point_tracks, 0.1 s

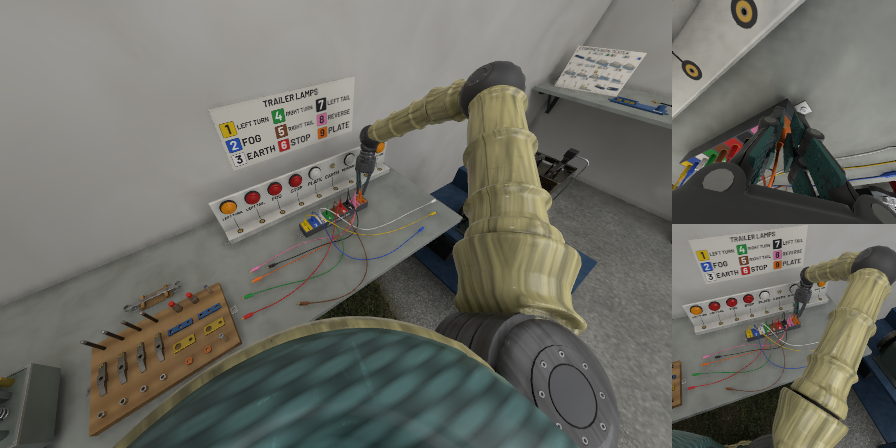R 117 -160 1030, -10 86 50, 96 21 -18, 11. Base. Head -26 49. Camera 746, 0 -66 -75
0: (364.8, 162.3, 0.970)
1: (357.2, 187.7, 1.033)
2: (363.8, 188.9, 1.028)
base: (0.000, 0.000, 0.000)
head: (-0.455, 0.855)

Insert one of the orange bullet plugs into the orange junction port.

0: (364.6, 164.4, 0.978)
1: (358.2, 189.6, 1.040)
2: (362.5, 190.4, 1.037)
head: (-0.452, 0.855)
